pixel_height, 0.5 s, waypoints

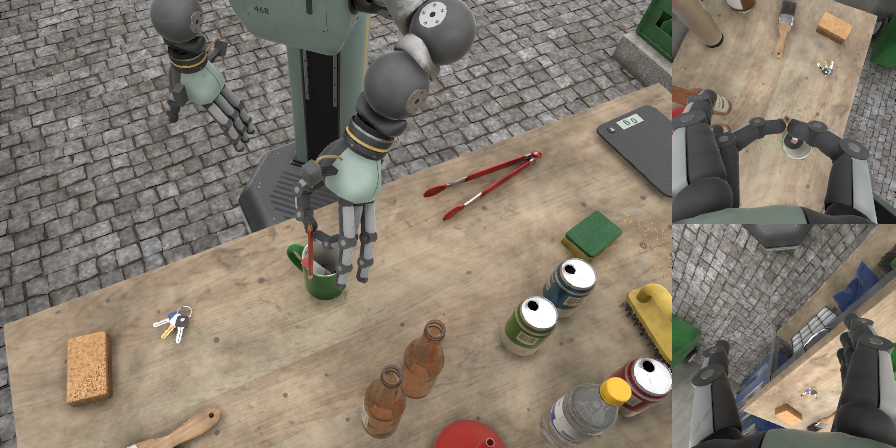R -238 725 702, 0 100 0, 94 0 -35, 126, tips 0 -75 145, 23 74 147, 0 74 147, -23 74 147. L -30 620 390, -43 81 -39, -65 2 76, 0, tips 0 13 129, 23 -80 144, 0 -5 131, -23 -82 144. Camera 880, 0 83 55, 100 0 0

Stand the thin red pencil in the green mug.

R207124155 L316225258510500482499t500496498i500500500m500506497r500500500
